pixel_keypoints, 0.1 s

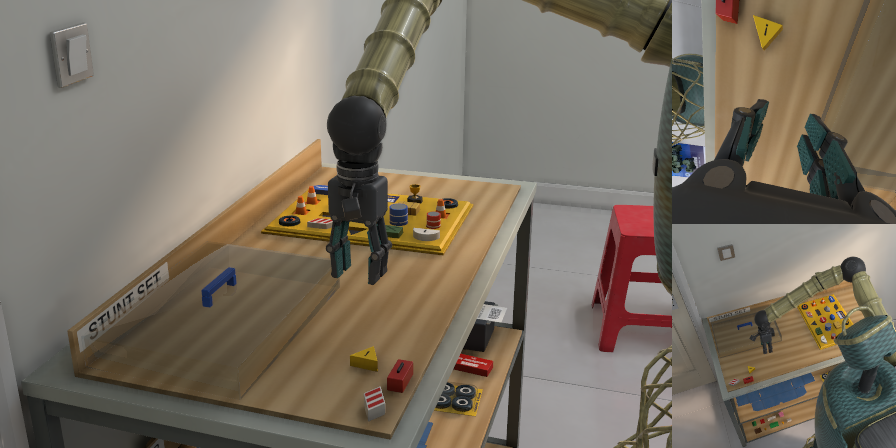R 37 66 1405, 3 92 38, -90 -14 41, 51. Camera 1512, -3 -92 -38

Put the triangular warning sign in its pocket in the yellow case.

R524481459547591466502588454
